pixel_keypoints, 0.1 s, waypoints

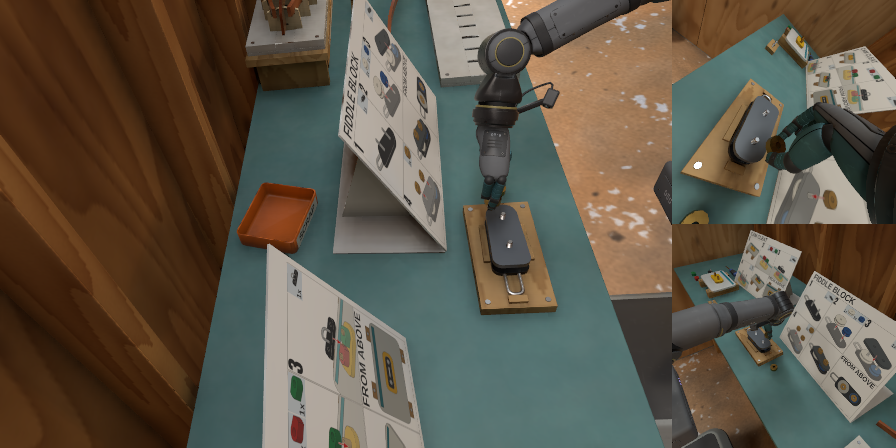R 247 -42 836, 12 64 76, -27 76 -60, 12, tips 13 22 104, 13 55 105, 6 38 52. Base. Camera 724, -12 -64 -76

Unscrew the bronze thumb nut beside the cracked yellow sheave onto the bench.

R645337562642418548635428562t501513497i502489497m500500500 B500499500
